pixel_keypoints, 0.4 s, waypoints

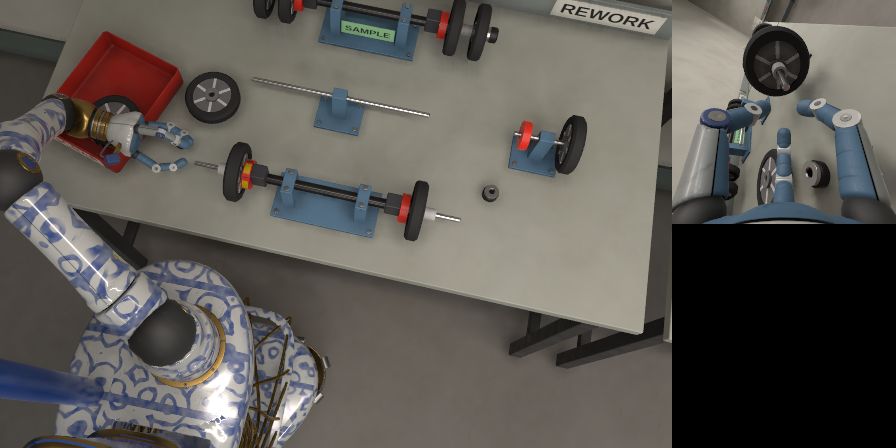R -310 -153 1321, 95 27 14, -20 25 95, 35, tips 0 -26 146, 22 13 147, -22 13 146. Base. Camera 1293, 0 -30 -95

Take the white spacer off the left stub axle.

R294381504348393488354411493t500500500i500500500m500500500 B500500500
